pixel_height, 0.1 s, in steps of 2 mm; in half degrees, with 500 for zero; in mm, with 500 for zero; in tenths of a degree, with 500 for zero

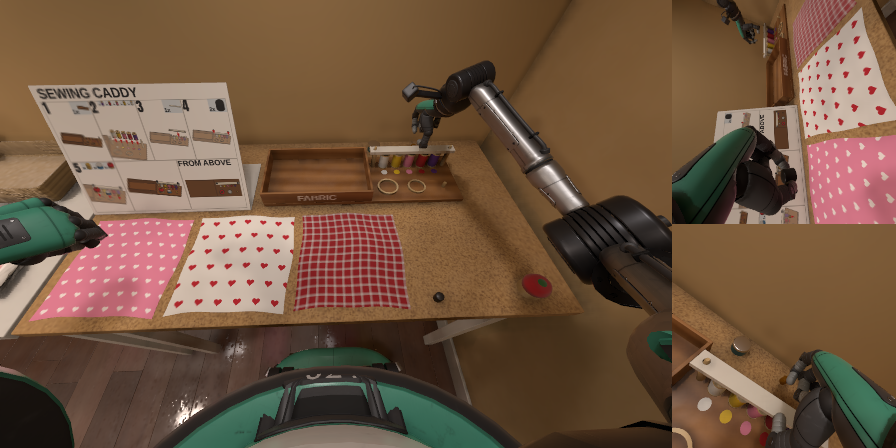R 231 387 560, 0 100 0, -4 0 100, 24, tips 16 19 106, 17 74 108, 6 43 74, -10 40 66, -21 39 60. L -428 336 195, -34 83 45, -80 -1 -60, 6, tips 15 -33 124, 15 -62 125, 7 -45 65, -10 -42 58, -22 -41 53. Base. Camera 1294, 0 82 57, 100 0 0

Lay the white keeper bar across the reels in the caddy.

R417135459500500500499t500500501i500500500m500500500l500500500 L113223476501502500494t501492498i501508498m500500500r500499499l500500499 B500500500
